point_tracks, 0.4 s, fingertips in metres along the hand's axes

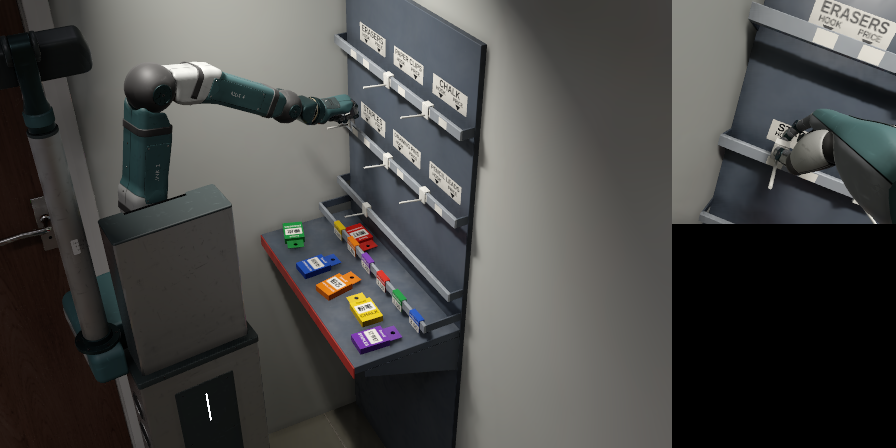R 19 -253 2030, 20 39 90, 87 -49 2, 0, tips 22 55 118, 22 79 126, 6 43 74. Base. Camera 1287, -3 -82 -57
0: (332.7, 96.5, 1.922)
1: (339.2, 124.0, 2.029)
2: (346.1, 120.0, 2.030)
3 thumb: (0.022, 0.055, 0.118)
4 index: (0.022, 0.079, 0.126)
5 middle: (0.006, 0.043, 0.074)
base: (0.000, 0.000, 0.000)

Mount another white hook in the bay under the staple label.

0: (336.9, 99.0, 1.932)
1: (343.9, 126.4, 2.039)
2: (350.7, 122.3, 2.039)
3 thumb: (0.022, 0.060, 0.116)
4 index: (0.021, 0.074, 0.126)
